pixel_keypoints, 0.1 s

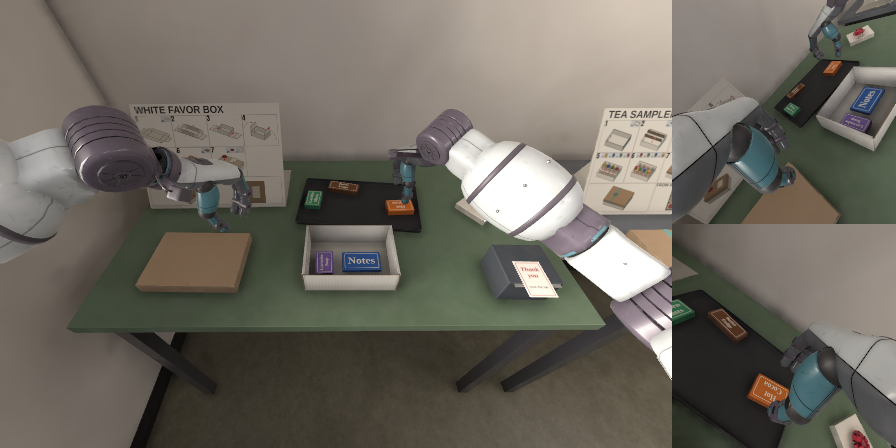R 191 -103 795, 0 69 73, -4 -73 69, 64, tips 21 16 153, 30 100 155, 6 100 155. L -221 -16 585, 0 67 74, -44 66 -61, 31, tips 21 -33 153, 30 -84 154, 6 -84 155. Base. Head 0 47. Camera 1383, 0 -68 -73

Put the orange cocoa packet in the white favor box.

R572395507568463507562435506t500500500i500500500 L377418500386501497404475504t500500500i499500500m500500500 B500500500
